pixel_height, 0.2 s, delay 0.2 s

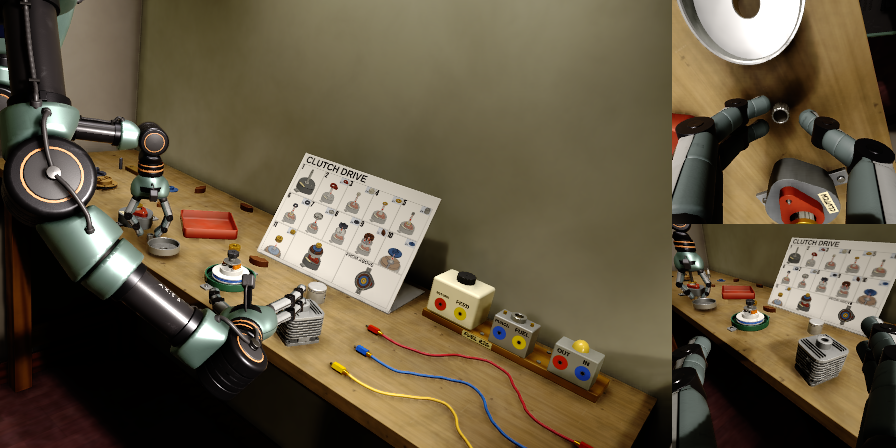R -56 462 885, 3 7 100, 99 -14 -2, 126, tips 0 -75 146, 12 74 147, -12 74 147. L -377 574 1358, 3 100 2, -94 4 -34, 25, tips 0 22 145, 12 -19 146, -12 -21 146. Base. Camera 599, 6 33 94, 99 -17 0

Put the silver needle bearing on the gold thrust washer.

R257295137500500500500 L148232019500500500497t500498500i500501500m500502500 B500500500
